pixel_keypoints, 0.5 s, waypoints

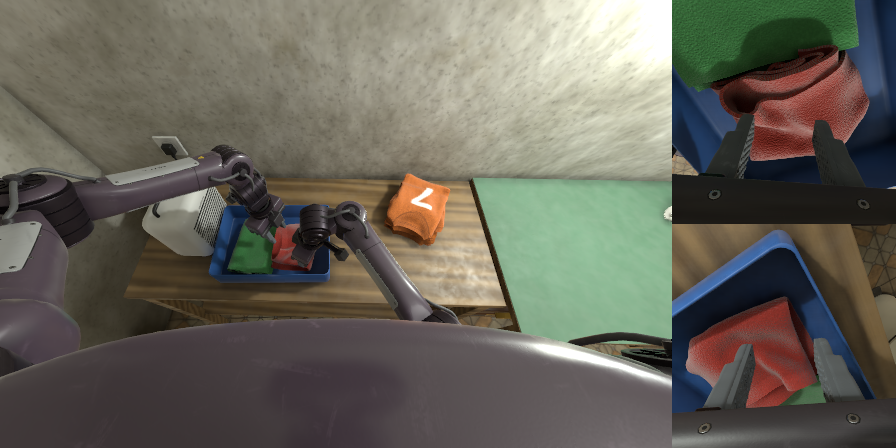R -86 91 731, -19 44 87, -43 76 -48, 48. L -180 25 766, 12 51 85, 44 -80 41, 47. Base. Head 0 60. Camera 779, 0 -50 -87

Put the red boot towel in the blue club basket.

R469517534466527526464558528 L417517473438527481436558475 B500500500 E500500
